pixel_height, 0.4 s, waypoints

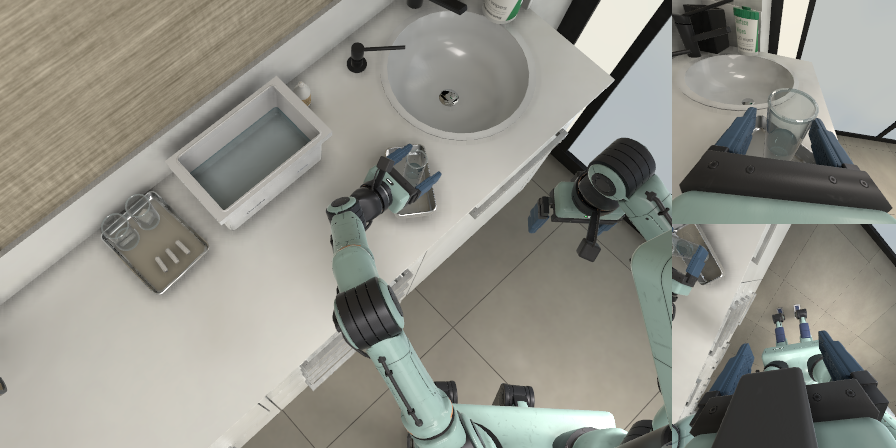R 382 1026 359, 0 100 0, 100 0 -5, 94. L 182 1263 573, 70 31 64, 67 0 -74, 74. Camera 1343, 0 94 33, 100 -1 0

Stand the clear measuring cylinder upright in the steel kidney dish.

R564224317 L415166086500500500500
